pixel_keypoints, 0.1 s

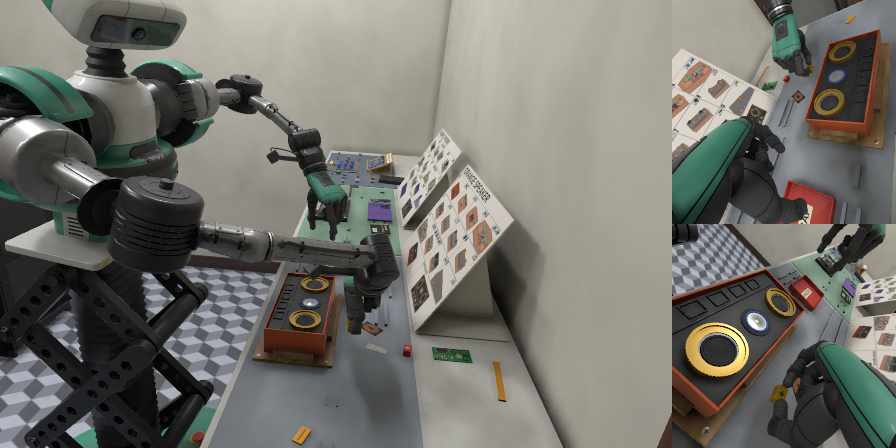R 32 196 868, -5 93 37, -10 -37 92, 7, tips 18 30 107, 18 61 108, 6 44 68, -10 40 60, -21 39 54. L -32 14 1085, -5 93 37, -63 -32 71, 41, tips 15 -9 125, 15 -85 126, 6 -43 74, -10 -40 66, -21 -39 60. Base. Camera 1347, 5 -93 -37

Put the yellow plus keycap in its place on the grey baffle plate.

R521562497517650500515640493t500504498i501496498m500500497r500501497l500500498 L488435500479502498492512502t500500500i500499500m500500500r500500500l500500499 B500500500
